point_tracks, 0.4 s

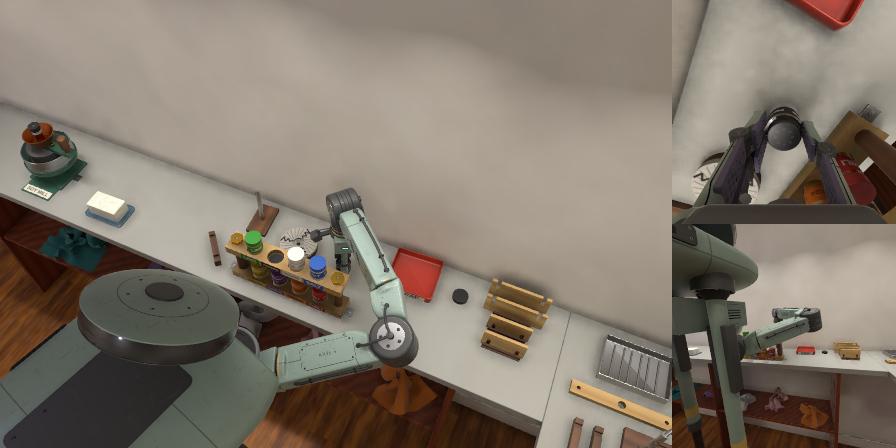R 21 101 1613, 1 61 79, 8 79 -61, 41. Base. Camera 1405, -1 -60 -80
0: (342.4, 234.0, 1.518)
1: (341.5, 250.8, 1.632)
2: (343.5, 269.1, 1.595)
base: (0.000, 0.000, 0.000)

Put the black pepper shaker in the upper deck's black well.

0: (335.7, 223.6, 1.488)
1: (335.4, 242.3, 1.600)
2: (337.0, 259.0, 1.567)
